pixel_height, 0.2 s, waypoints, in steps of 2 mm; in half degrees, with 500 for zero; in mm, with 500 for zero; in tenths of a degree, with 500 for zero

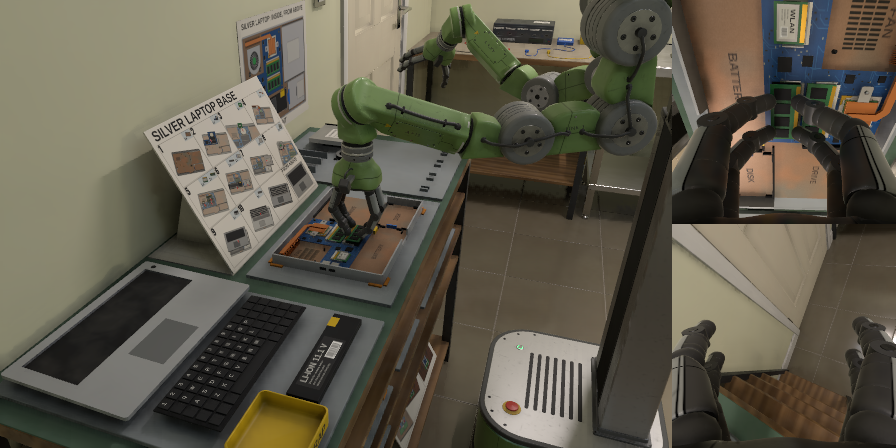R 270 433 1803, -29 71 65, 94 35 3, 126, tips 18 -74 147, 18 74 147, -18 74 147, -18 -74 147. L 37 549 1008, 0 100 0, -94 1 34, 13, tips 18 14 147, 18 -16 147, -18 -16 147, -18 16 147. Base. Camera 1392, 0 47 88, 100 1 0

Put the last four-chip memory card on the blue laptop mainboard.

R422071480t500500500i500500500m500500500r500500500 L356227419500500500487t500493497i500513495m500513495r500486495 B500500500
